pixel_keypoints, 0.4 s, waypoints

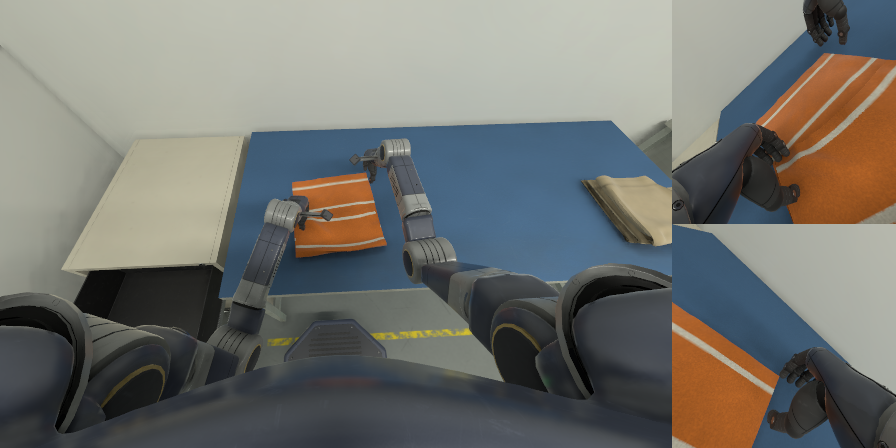R 123 -187 843, 0 49 87, -17 -86 48, 48, tips 15 15 124, 21 78 125, 4 79 125, -13 79 122, -28 81 110. L -108 -15 764, -1 50 87, -2 87 -50, 41, tips 14 -18 125, 21 -74 125, 4 -74 126, -13 -74 121, -28 -76 109. Base. Head -3 60. Camera 904, 0 -49 -87

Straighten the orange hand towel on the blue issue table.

R537407458536456458530431467t500494500i500505500m500505500r500506500l500505500 L462455488466502486468475493t500502499i500496500m500495499r500495500l500495500 B500500500
